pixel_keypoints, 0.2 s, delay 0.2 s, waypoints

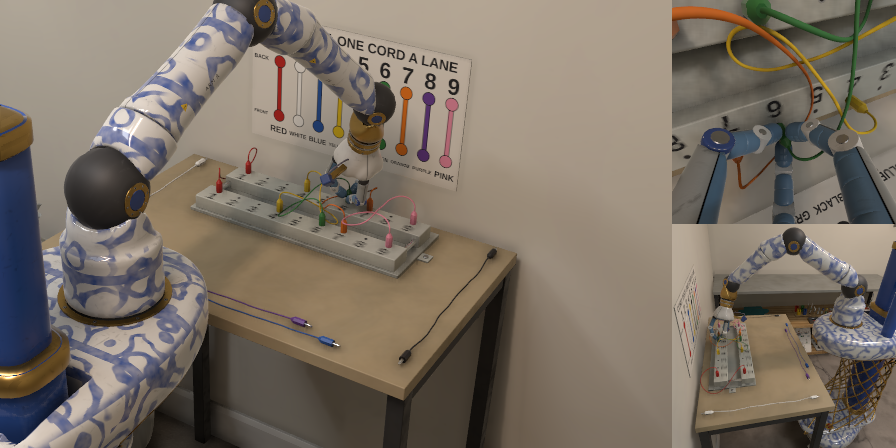R 25 -58 1907, -16 59 79, -30 -79 52, 7, tips 0 -11 143, 9 5 144, -11 6 144. Base. Camera 940, 5 -87 -49

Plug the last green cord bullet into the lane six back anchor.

R523401503513468504510454502t500514492i478489485m521488486 B500500500
